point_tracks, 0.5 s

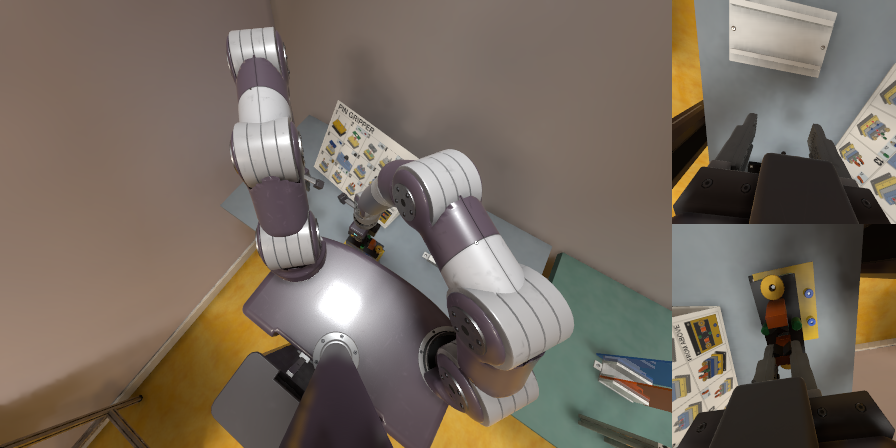R 81 33 794, 0 38 93, -57 76 -31, 19. L -130 -103 869, 0 37 93, 57 -76 31, 66. Base. Camera 913, 0 -38 -92
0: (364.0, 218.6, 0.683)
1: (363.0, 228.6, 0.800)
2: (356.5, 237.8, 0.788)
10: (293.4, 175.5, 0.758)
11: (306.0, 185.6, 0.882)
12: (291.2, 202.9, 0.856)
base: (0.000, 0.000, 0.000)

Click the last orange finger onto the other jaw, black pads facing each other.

0: (363.3, 220.5, 0.694)
1: (360.9, 232.2, 0.808)
2: (357.6, 236.8, 0.802)
10: (293.3, 175.7, 0.757)
11: (305.9, 185.8, 0.881)
12: (291.1, 203.1, 0.855)
